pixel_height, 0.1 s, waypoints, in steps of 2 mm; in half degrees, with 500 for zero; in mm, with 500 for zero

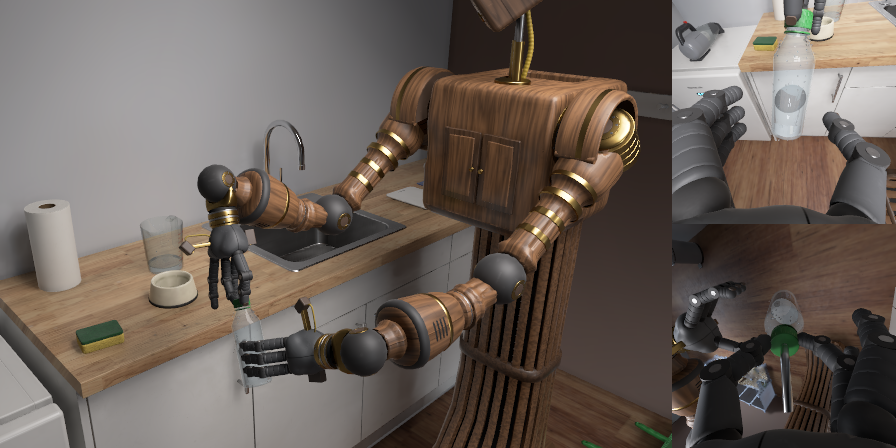R -183 575 1043, 21 88 -41, -52 46 72, 25, tips 0 -22 144, 23 78 145, 0 21 145, -23 78 145. L -114 637 954, -72 39 58, 67 17 72, 87, tips 0 53 145, 23 -51 147, 0 -51 147, -23 -51 147. Camera 1697, 1 37 93, 100 -2 0

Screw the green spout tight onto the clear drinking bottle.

R238296562501501500486t500523491i500500500m500466483r500501499 L269349531500500500501t500500501i500500500m500500500r500500500
